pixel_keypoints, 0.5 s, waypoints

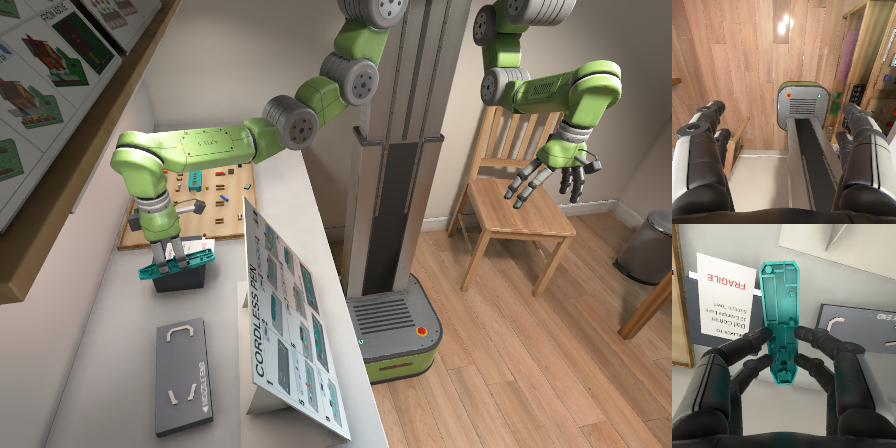R -355 79 818, -5 77 63, 45 58 -68, 22, tips 18 -19 146, 18 19 146, -18 19 146, -18 -22 146. L 476 -64 873, -5 77 63, -97 10 -20, 126, tips 18 74 147, 18 -74 147, -18 -74 147, -18 74 147. Base. Camera 734, 5 -77 -63

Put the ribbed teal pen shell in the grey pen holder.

R323487501336545495338558507t500504499i500492497m500492497r500509498 L726387501676460501730452501 B584496505
